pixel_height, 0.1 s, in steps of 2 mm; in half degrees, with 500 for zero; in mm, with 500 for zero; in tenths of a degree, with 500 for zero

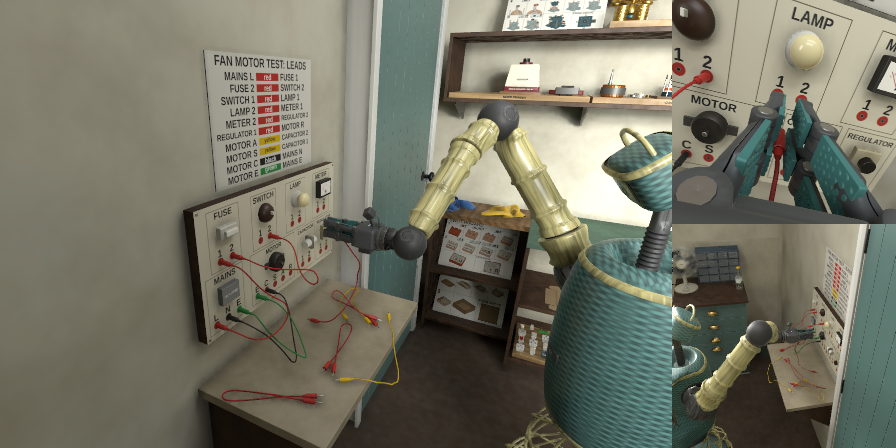R -6 395 1048, -87 2 49, 49 2 87, 10. Base. Camera 1500, 1 34 94, 100 -2 0

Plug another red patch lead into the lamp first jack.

R314222555500496500490 B500500500
